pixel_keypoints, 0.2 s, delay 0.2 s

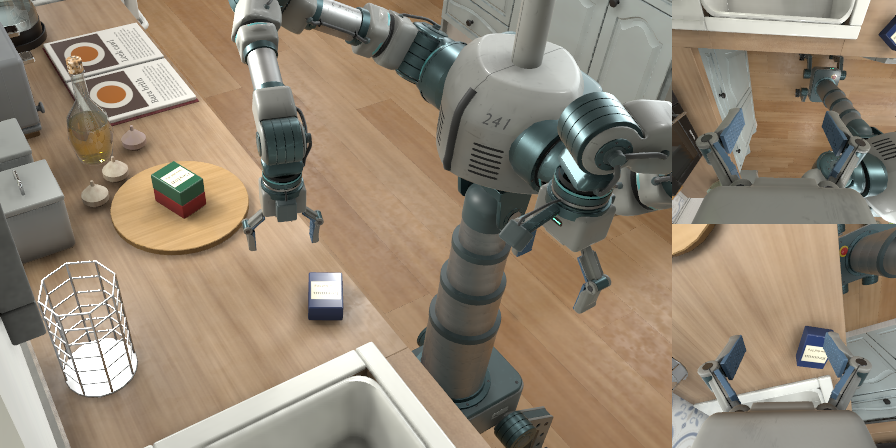R -92 32 1299, -4 73 68, 97 -13 19, 96. L 263 67 913, -3 73 68, -52 -59 62, 96. Base. Camera 995, 3 -74 -68

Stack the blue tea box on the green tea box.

R481489478446568485514567474 L737471500 B500500500
